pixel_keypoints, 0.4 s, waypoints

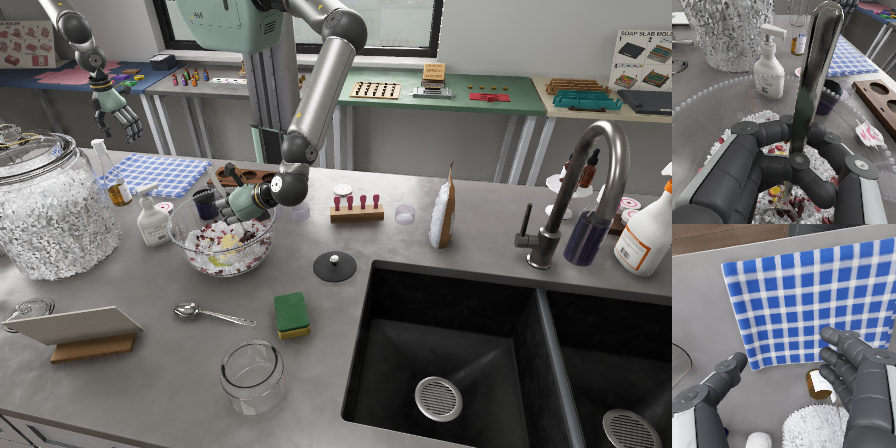R -690 -288 1276, 3 79 61, 97 14 -22, 78, tips 0 -50 145, 23 46 147, 0 46 147, -23 47 147. L -276 -35 957, -77 17 61, 43 -56 70, 0, tips 0 29 143, 23 23 116, 0 24 83, -23 24 113. Base. Camera 1597, -3 -79 -62

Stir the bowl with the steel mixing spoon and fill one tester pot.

R271310500272363501299367499t500500500i500500500m500500500r500500500 L404460518374461511369467512t500500500i500504492m500497514r500504491 B500500500
